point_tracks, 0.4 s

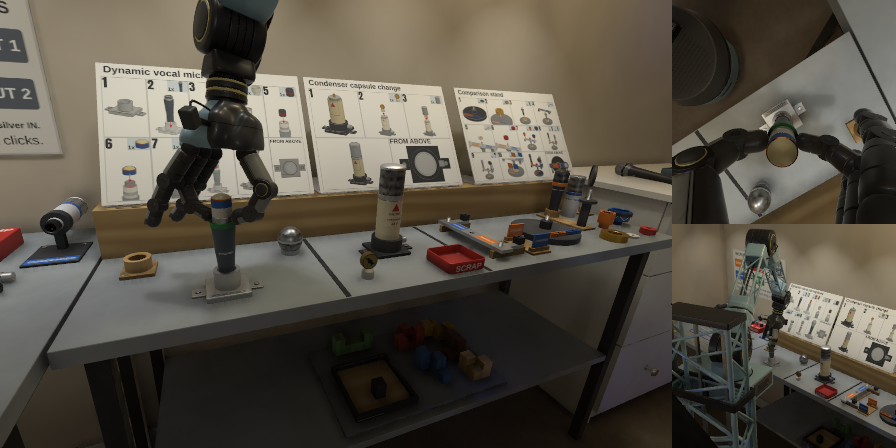R -178 -6 520, -9 99 12, -97 -11 21, 31, tips 0 -30 158, 30 97 176, 0 25 160, -30 103 174. Camera 293, 3 -94 -33
0: (224.0, 140.4, 0.506)
1: (235.4, 220.8, 0.515)
2: (205.8, 217.3, 0.526)
3: (0.000, -0.030, 0.158)
4: (0.030, 0.097, 0.176)
5: (0.000, 0.025, 0.160)
6: (-0.030, 0.103, 0.174)

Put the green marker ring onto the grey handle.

0: (224.0, 140.7, 0.506)
1: (237.7, 221.3, 0.514)
2: (203.5, 217.3, 0.526)
3: (0.000, -0.042, 0.171)
4: (0.030, 0.106, 0.170)
5: (0.000, 0.037, 0.171)
6: (-0.030, 0.111, 0.168)
